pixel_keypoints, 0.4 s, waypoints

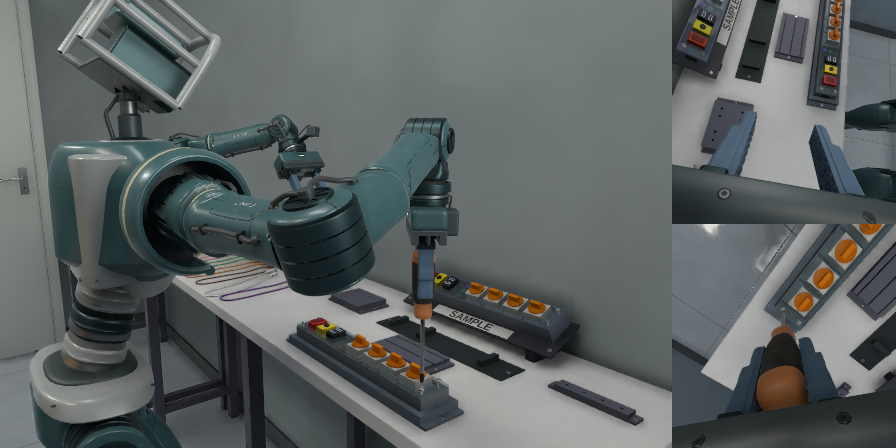R 127 90 761, 1 98 19, 6 -19 98, 29. L -53 -64 1241, 38 83 -40, -83 11 -55, 50. Base. Camera 1288, -1 -98 -18

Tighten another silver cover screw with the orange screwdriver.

R588481502590605523580599482 B500500500
